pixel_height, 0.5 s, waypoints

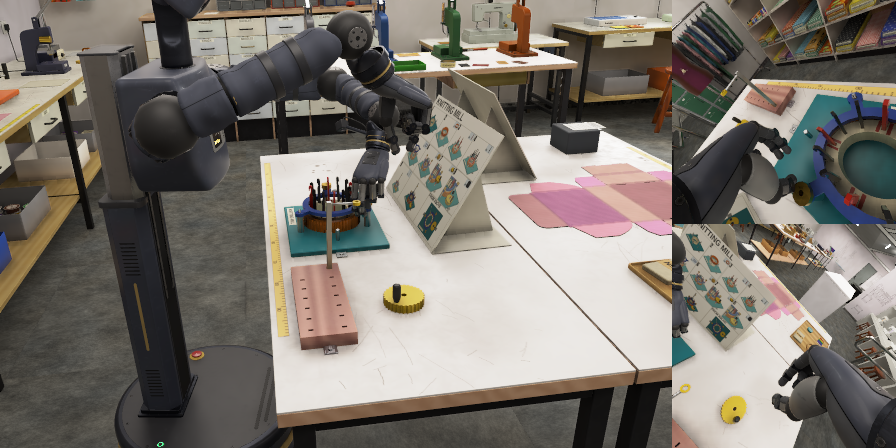R 107 311 1008, 0 100 0, 92 0 39, 4, tips 15 33 125, 16 61 125, 6 43 74, -10 40 66, -21 39 59. L 49 549 1300, 0 100 0, 37 0 93, 30, tips 14 -26 124, 24 -71 125, 6 -71 125, -10 -40 66, -21 -40 59. Base. Camera 629, -1 41 91, 100 3 0

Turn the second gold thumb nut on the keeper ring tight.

R402144318500500500501t500499500i499500500m500500500r500501499l500500499 L358203079500500500506t504506501i500500500m500500500r500500500l500500500 B500500500
